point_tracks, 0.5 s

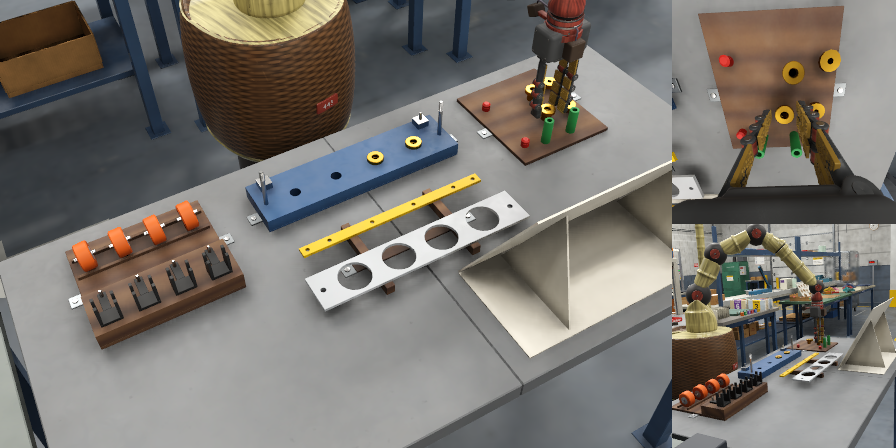R 415 -236 1474, 5 68 73, 88 -38 28, 41. Camera 992, -5 -68 -73
0: (557.3, 50.4, 1.386)
1: (534.7, 107.4, 1.465)
2: (559.7, 97.1, 1.483)

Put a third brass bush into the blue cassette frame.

0: (557.7, 50.3, 1.386)
1: (538.7, 105.6, 1.468)
2: (555.8, 98.7, 1.480)
